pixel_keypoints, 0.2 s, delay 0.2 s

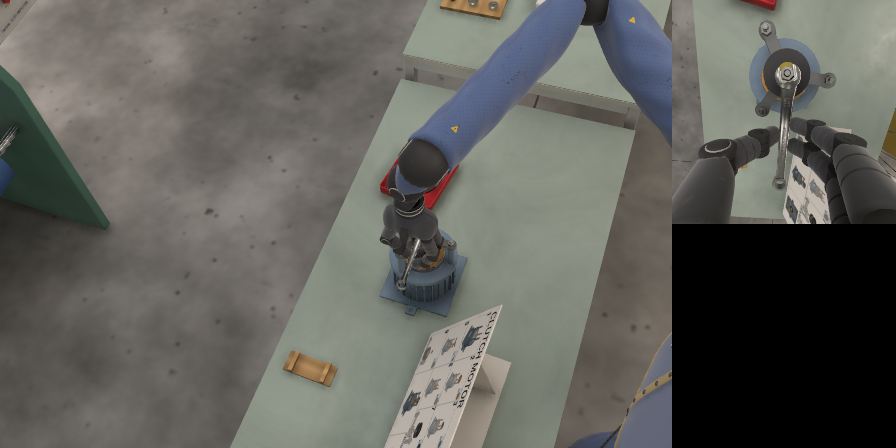R 163 63 1674, 12 54 84, 93 23 -28, 8, tips 0 -16 176, 15 15 178, -15 14 178. Base. Camera 1700, -11 -54 -84

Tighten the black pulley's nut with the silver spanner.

R572497500569540500578544501t500512495i500487495m500490496 B500500500
